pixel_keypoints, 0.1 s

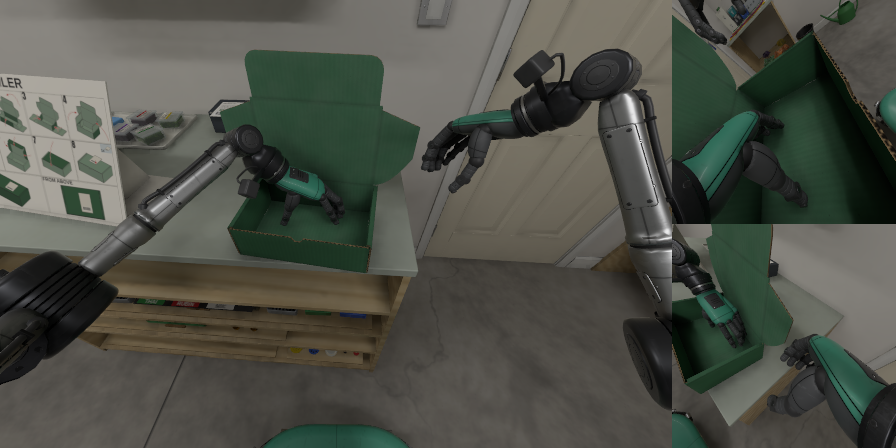R 192 -91 462, -35 76 55, -37 -65 66, 57, tips 15 11 124, 21 83 125, 4 82 125, -13 84 121, -28 86 109. L -57 -9 586, 1 68 74, -100 7 -4, 96, tips 15 15 122, 21 -104 125, 3 -115 123, -13 -107 122, -27 -103 103. Base. Head 0 39. Camera 1292, 0 -69 -73

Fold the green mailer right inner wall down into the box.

R647326507619443501590408509t500500500i500500500m500499500r500500500l500500500 L471434508450498503497495507t502491503i500497499m502518504r500500500l497499499 B500500500
